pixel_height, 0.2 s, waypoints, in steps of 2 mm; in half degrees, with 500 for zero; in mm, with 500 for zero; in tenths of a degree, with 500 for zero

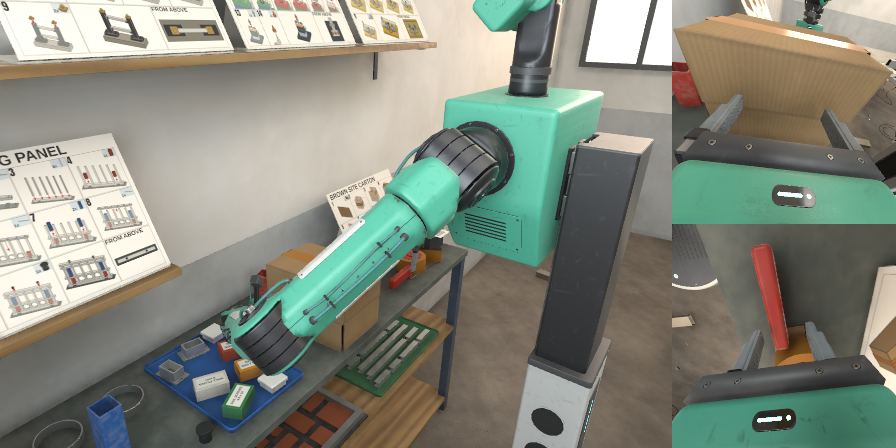R 238 761 1459, -3 100 -1, -82 -2 57, 59. L -106 688 1095, 55 22 80, 82 0 -57, 110. Base. Camera 1619, 0 39 92, 100 -1 0

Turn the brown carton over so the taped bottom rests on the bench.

R399261437495473511504 L293302465 B500500500
